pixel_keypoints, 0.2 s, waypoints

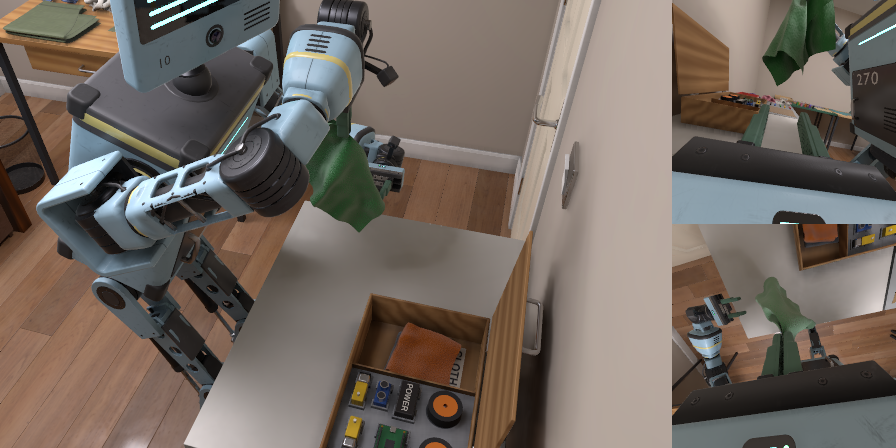R 15 -175 1143, 2 72 69, -28 67 -69, 3. L 82 -73 1449, -28 45 -85, -96 -18 22, 40. Base. Camera 1096, -2 -73 -69

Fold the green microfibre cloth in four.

R507269501508353499505360502 B500500500
